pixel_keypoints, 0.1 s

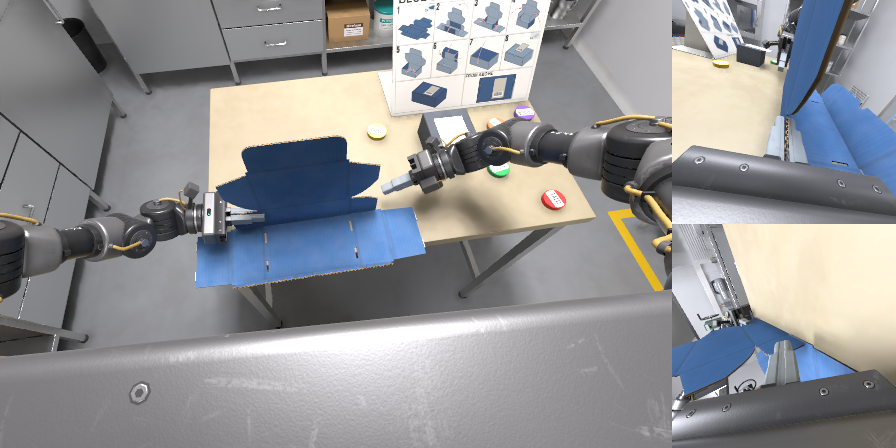R 123 -85 793, -87 34 35, 46 33 82, 0. L -177 -20 766, 97 -5 22, 15 87 -46, 3. Base. Head -6 63. Camera 1578, 0 -45 -89

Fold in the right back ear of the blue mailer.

R586427501536452504539456504 L368489500423490502423481497 B500500500
